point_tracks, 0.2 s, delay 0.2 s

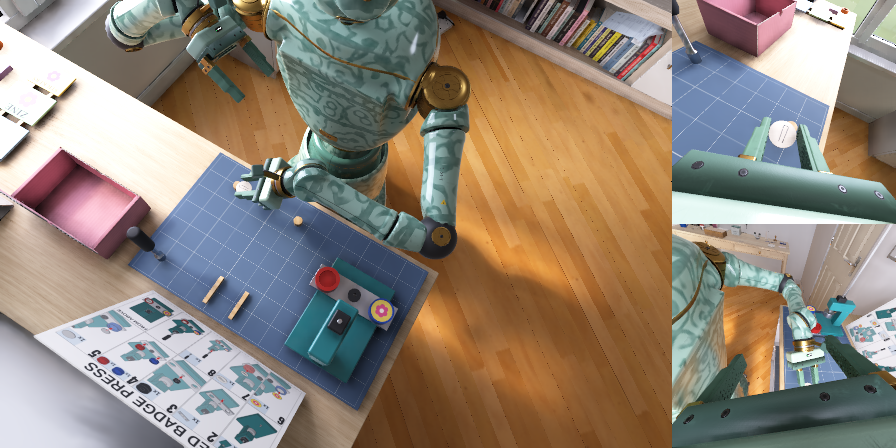R -165 -283 818, 66 68 31, -36 65 -67, 110. L -222 -90 991, -81 1 58, 24 -91 35, 37. Base. Camera 1815, 8 -35 -93
0: (206.4, 30.5, 0.780)
1: (267.6, 67.4, 0.861)
2: (235.0, 95.1, 0.774)
10: (279.6, 182.2, 0.921)
11: (246.6, 175.3, 1.001)
12: (239.2, 196.0, 0.981)
base: (0.000, 0.000, 0.000)

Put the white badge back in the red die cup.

0: (206.7, 30.5, 0.780)
1: (267.9, 67.5, 0.861)
2: (235.3, 95.1, 0.774)
10: (307.2, 196.6, 0.866)
11: (267.0, 193.1, 0.941)
12: (263.0, 215.2, 0.922)
